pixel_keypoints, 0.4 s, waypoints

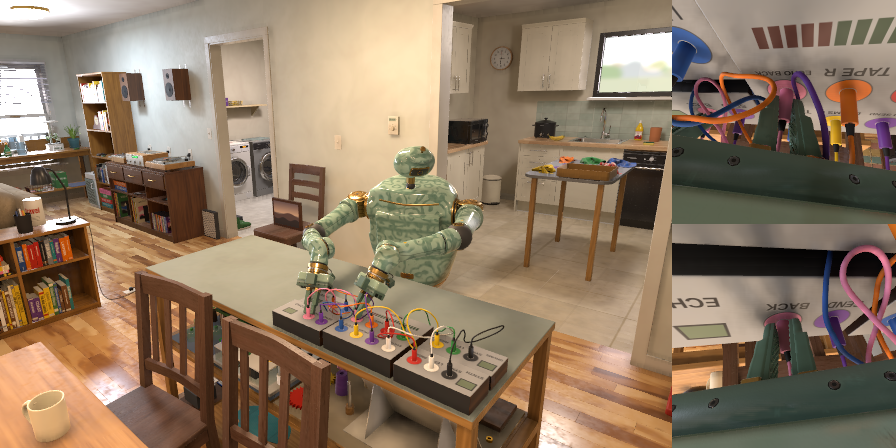R -86 281 1485, -18 93 -31, 93 6 -36, 13. L 65 280 1439, -47 88 -4, 48 22 -85, 12. Base. Camera 758, -3 -96 -28

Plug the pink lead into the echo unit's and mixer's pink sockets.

R480576498470629499475630502 L536583500521635505518631498 B500500500
